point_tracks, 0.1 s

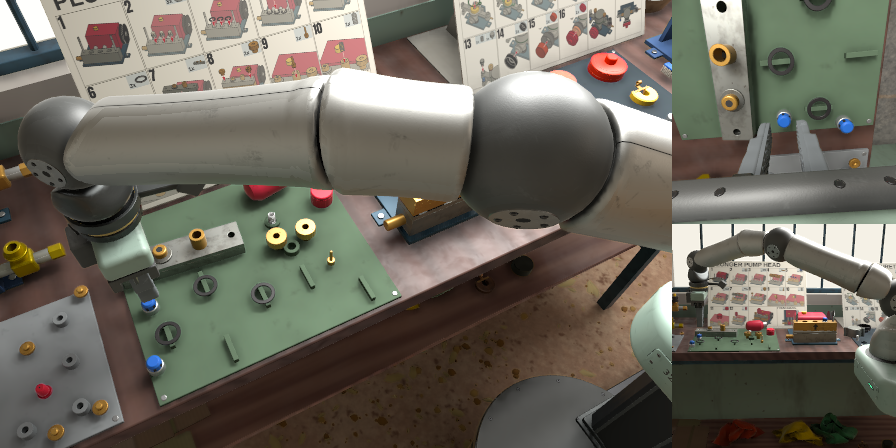R -225 65 638, -1 60 80, 45 72 -53, 25. Camera 621, 1 -60 -80
0: (109.3, 216.7, 0.541)
1: (137.4, 264.4, 0.649)
2: (147.6, 294.2, 0.626)

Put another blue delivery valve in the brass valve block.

0: (105.6, 222.2, 0.544)
1: (133.5, 269.0, 0.652)
2: (143.5, 298.8, 0.628)
